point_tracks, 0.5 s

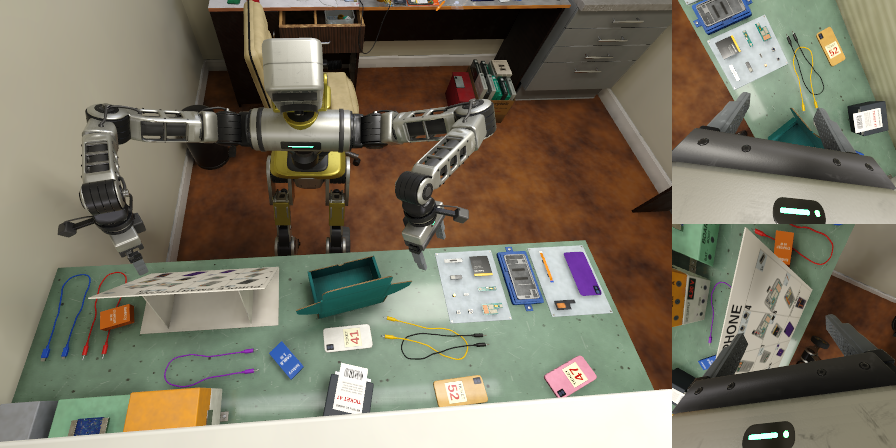R -497 67 793, -22 57 79, -62 -71 34, 110. L 235 63 801, 37 65 66, -57 72 -39, 89. Base. Camera 1056, 3 -46 -89
0: (116.2, 222.1, 0.699)
1: (142.3, 270.8, 0.771)
2: (120.9, 231.3, 0.816)
10: (421.2, 216.0, 0.721)
11: (420.1, 265.7, 0.779)
12: (440.4, 232.2, 0.822)
base: (0.000, 0.000, 0.000)

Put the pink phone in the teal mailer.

0: (79.8, 222.3, 0.748)
1: (114.1, 265.5, 0.825)
2: (91.1, 231.6, 0.867)
